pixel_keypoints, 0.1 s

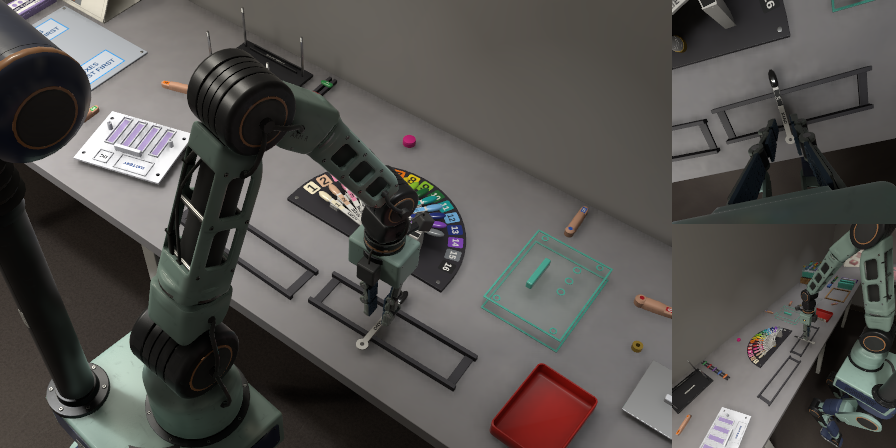R 73 142 1430, 0 65 76, 80 45 -38, 23. Base. Camera 1238, 0 -65 -76

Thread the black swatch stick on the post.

R546561502 B500500500
